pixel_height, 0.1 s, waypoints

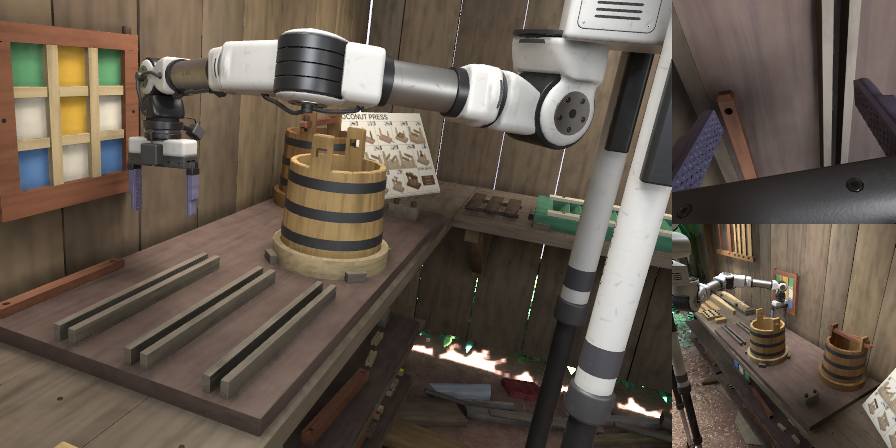R -286 284 958, 4 99 -9, 96 -7 -27, 100. Base. Camera 430, 3 29 96, 100 -10 0

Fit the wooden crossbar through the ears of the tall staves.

R141217129507515503500 B501500500
